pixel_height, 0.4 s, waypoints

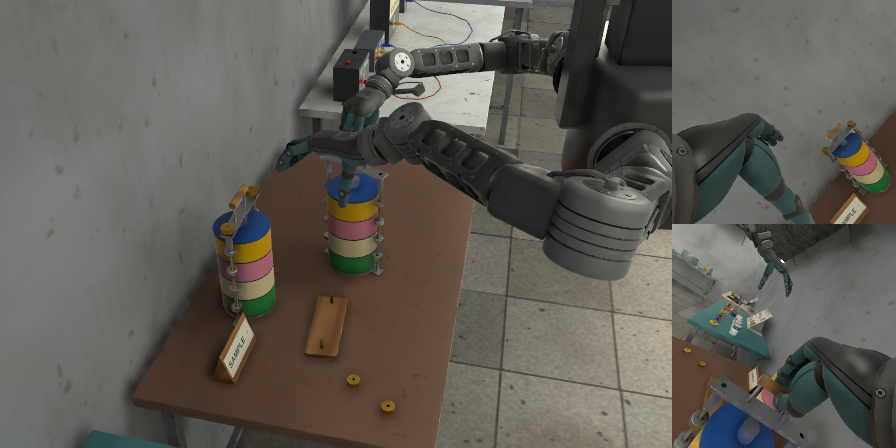R 33 791 1418, -28 89 -35, -52 -45 -73, 10, tips 16 33 124, 24 58 125, 7 58 126, -10 44 55. L -41 650 1042, -41 91 11, 79 41 -46, 96, tips 15 12 123, 21 -106 124, 4 -106 125, -13 -107 122. Base. Camera 1125, -1 58 81, 100 1 0

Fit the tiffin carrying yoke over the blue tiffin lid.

R353149324500500500490t502522491i498491496m498490495r500499500 L316180475500500500500t500500500m500500500 B500500500
